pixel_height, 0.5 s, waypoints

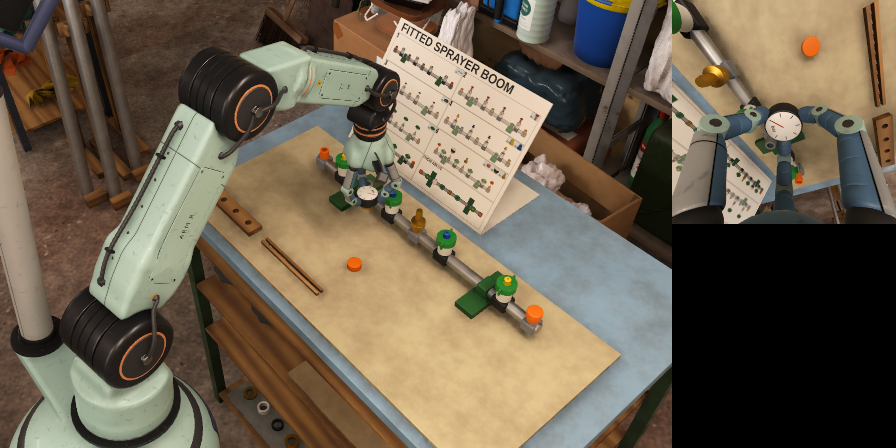R 62 977 1052, 0 100 -1, -96 0 29, 37, tips 0 -27 146, 23 14 146, -22 13 146. Base. Camera 1104, 0 71 70, 100 0 0

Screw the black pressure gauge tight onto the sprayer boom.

R367164122501410500485t500513495i484491493m514491493
